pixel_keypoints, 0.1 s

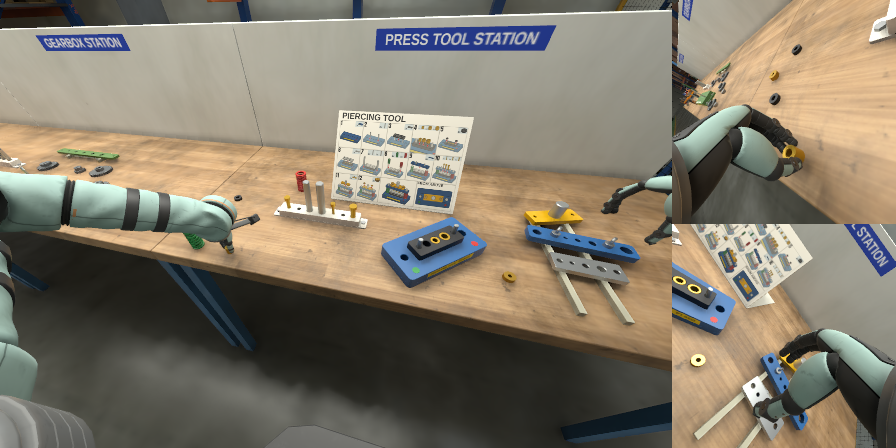R 521 -3 415, 2 73 68, -2 -68 73, 64, tips 13 1 104, 20 78 105, 6 78 105. L -298 63 653, 3 73 69, 68 48 -55, 13, tips 12 -26 104, 21 -50 106, 5 -52 105. Base. Camera 518, -3 -73 -68

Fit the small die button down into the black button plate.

R858403498818524494770473503t500500500i500500500m500500500 L381470461399525471396519461t501489497i498507498m500505498 B500500500
